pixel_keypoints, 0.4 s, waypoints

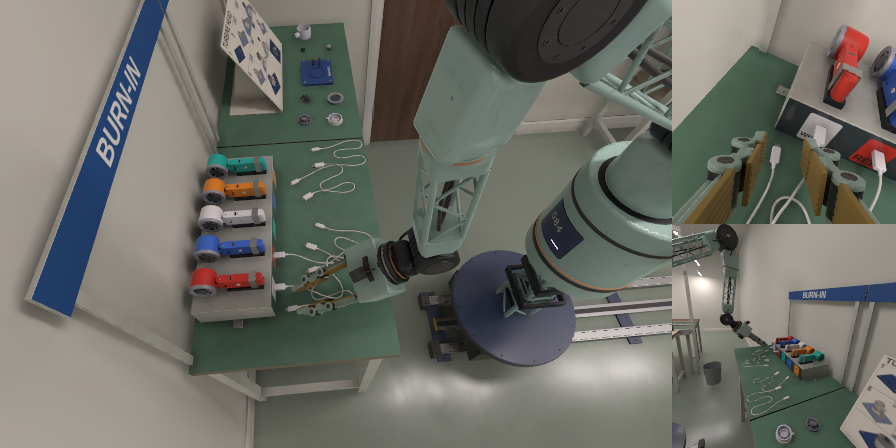R -73 178 857, -77 39 50, -26 -91 32, 41. Base. Camera 892, -1 -52 -85

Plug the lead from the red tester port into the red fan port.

R499596535464630535460606529
